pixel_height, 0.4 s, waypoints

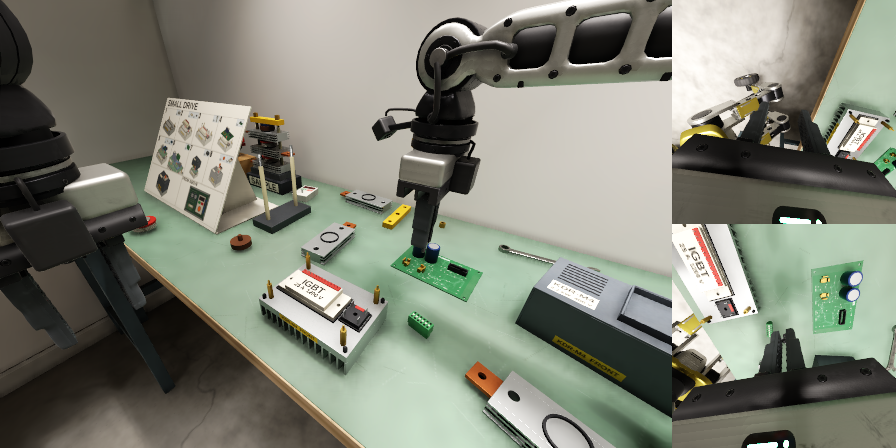R 120 195 308, 0 100 -1, 59 0 81, 8. L -214 186 166, 0 100 0, 59 0 81, 42. Base. Camera 327, 0 50 87, 100 0 0

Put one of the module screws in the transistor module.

R305242112500500500492 L099311141500500500500 B500500500
